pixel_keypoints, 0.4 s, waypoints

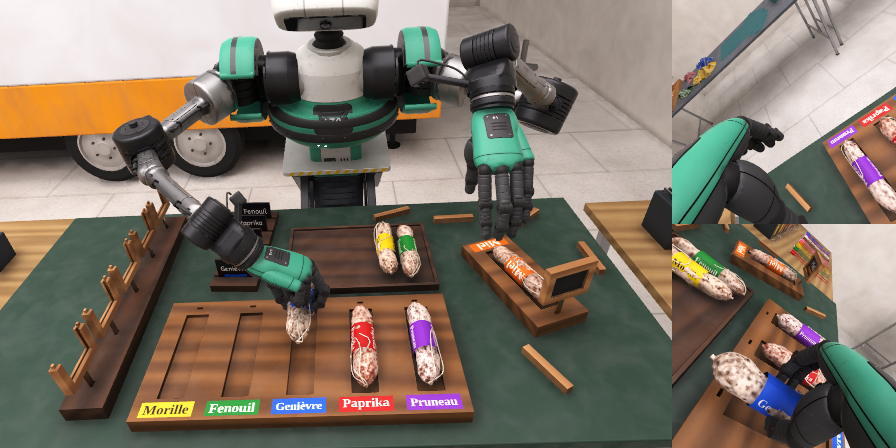R -62 136 810, 14 80 59, 99 -9 -11, 33, tips 15 22 124, 23 71 125, 6 71 125, -11 42 56, -22 41 51. L 208 -24 670, 5 82 57, 0 -57 82, 96, tips 15 12 123, 21 -106 124, 4 -106 125, -13 -107 122, -28 -104 102. Base. Camera 1485, -5 -82 -57

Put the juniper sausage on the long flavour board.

R450578454453658456476656459t501517496i499491498m501492497r500500500l500500500 L653358501632444501653509501 B500500500
